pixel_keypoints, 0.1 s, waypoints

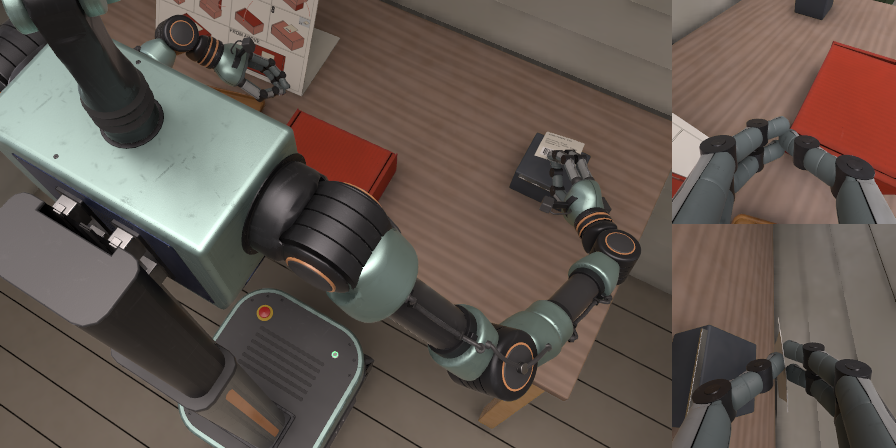R 413 -117 1200, -15 -73 66, 14 -68 -72, 0, tips 0 -7 145, 12 6 147, -12 8 146. L -118 -285 1350, 80 32 51, -11 91 -40, 0, tips 0 4 144, 12 -4 146, -12 -6 146. Base. Camera 2030, -6 -41 -91

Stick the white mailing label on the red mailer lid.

R746472495718409496722397495t500506498i500494497m500496498 L393258501442302500444290500t500499500i500499499m500499500 B500500500
